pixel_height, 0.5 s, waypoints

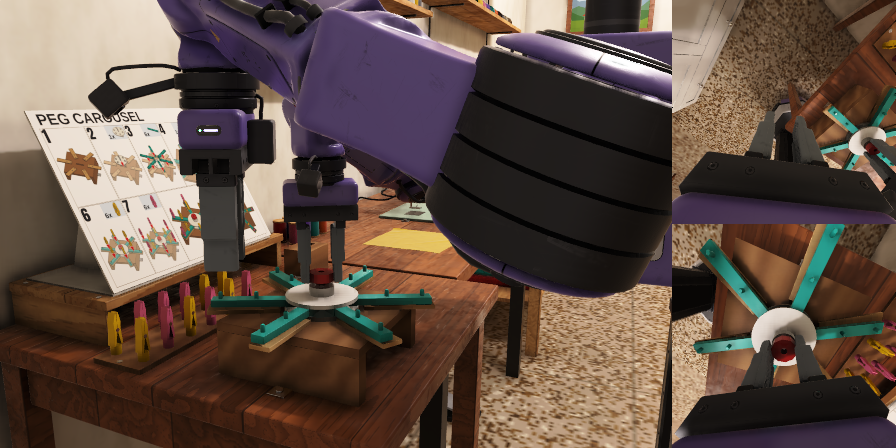R -21 222 745, 1 100 0, -100 1 -8, 32. L -98 129 495, 0 100 0, -2 0 100, 28. Base. Camera 346, 0 21 98, 100 1 0

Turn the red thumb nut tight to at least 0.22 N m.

R320272121500591500469 L224250218 B500500500
